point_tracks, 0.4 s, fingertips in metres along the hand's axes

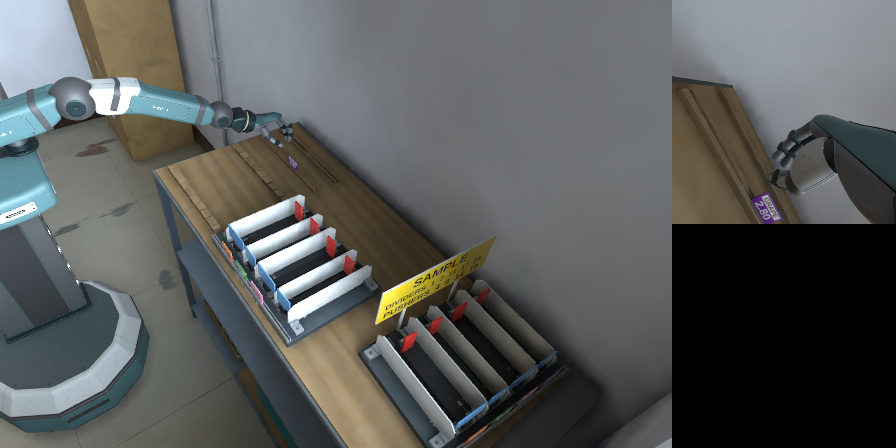R -167 -265 1449, 47 62 63, 65 -72 23, 13, tips 14 33 124, 24 61 126, 6 61 125. Base. Camera 948, 7 -70 -72
0: (261.2, 110.6, 1.373)
1: (279.1, 143.4, 1.445)
2: (286.2, 136.3, 1.452)
3 thumb: (0.014, 0.033, 0.124)
4 index: (0.024, 0.061, 0.126)
5 middle: (0.006, 0.061, 0.125)
base: (0.000, 0.000, 0.000)

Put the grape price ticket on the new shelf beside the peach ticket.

0: (265.7, 115.4, 1.364)
1: (283.1, 148.7, 1.434)
2: (290.3, 141.8, 1.442)
3 thumb: (0.015, 0.033, 0.124)
4 index: (0.024, 0.060, 0.126)
